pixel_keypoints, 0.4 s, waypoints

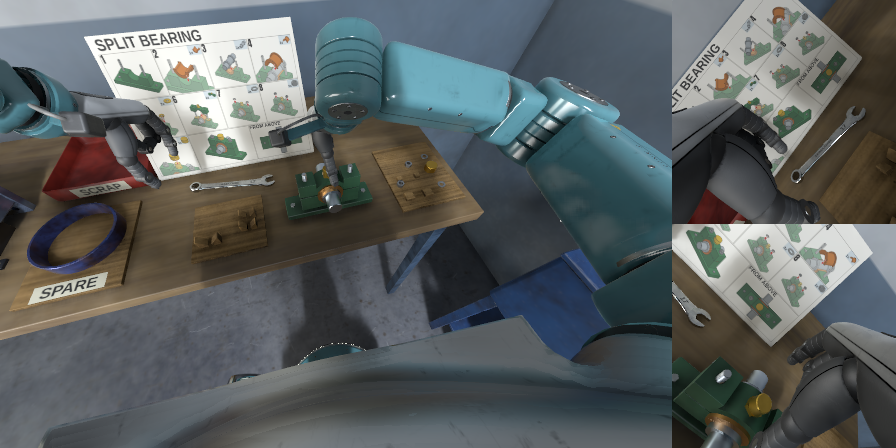R -19 -130 443, 6 51 86, -27 -82 51, 72, tips 15 -13 123, 15 105 124, 6 44 74. L -293 -102 379, 0 53 85, -1 85 -53, 40, tips 16 -9 124, 15 -84 126, 6 -43 74. Base. Camera 447, 0 -53 -85

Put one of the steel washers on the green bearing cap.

R506297486511409502504376475t500516502i500479494m500500500 L264300499320427503333392496t500500500i500500500m500500500 B500500500
